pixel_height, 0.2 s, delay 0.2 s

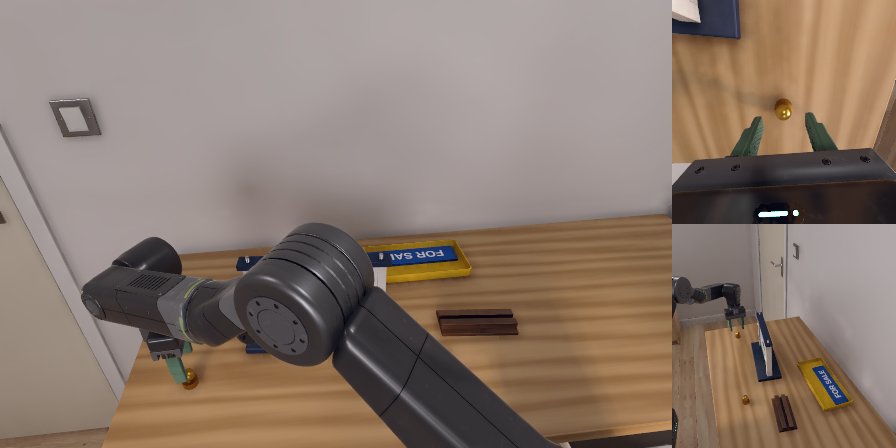R -302 616 503, 0 100 0, 16 0 -99, 55. Camera 682, -2 54 84, 100 3 0

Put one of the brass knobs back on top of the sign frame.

R188376019500500500500
